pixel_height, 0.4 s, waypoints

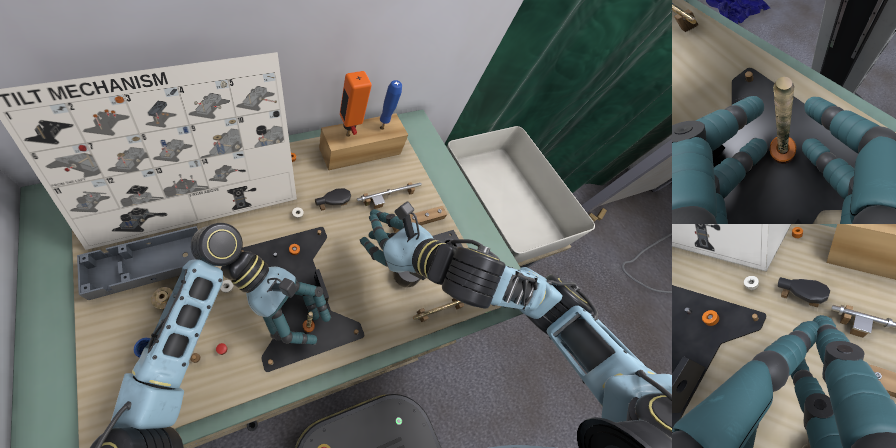R 127 580 303, -49 63 60, 77 0 63, 0, tips 19 18 130, 19 29 141, -19 11 140, -19 -11 139. L 26 649 146, 72 56 -42, -50 0 -86, 29, tips 19 23 132, 19 -22 131, -19 -21 131, -19 23 131. Base. Camera 692, 9 87 48, 99 -11 0

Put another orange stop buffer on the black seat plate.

R351207107499502499500t500512488i500486499m500501500r500500500 L312318088500500500501t500500500i500500500m500499501r500499499 B500500500
